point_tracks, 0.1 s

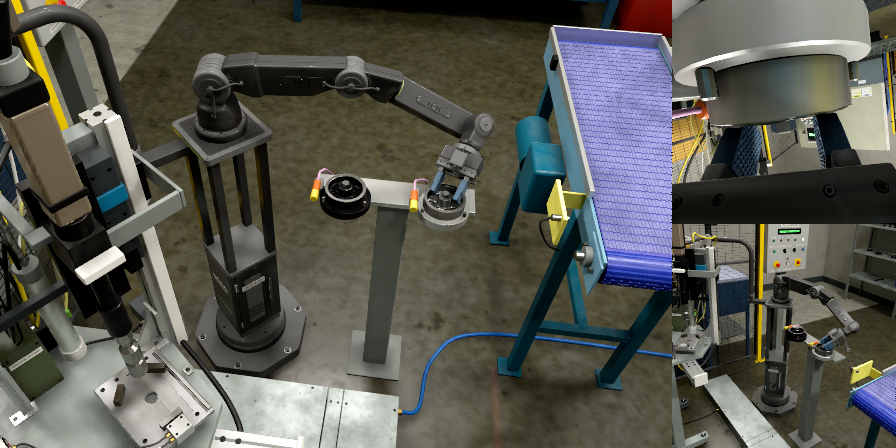R 260 -73 1379, -45 89 -10, 85 39 -36, 47. Camera 1056, 2 -69 -72
0: (467.0, 147.9, 1.392)
1: (432.4, 187.0, 1.391)
2: (458.2, 197.5, 1.367)

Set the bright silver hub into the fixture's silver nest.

0: (466.9, 147.9, 1.392)
1: (439.7, 190.0, 1.384)
2: (450.7, 194.5, 1.374)
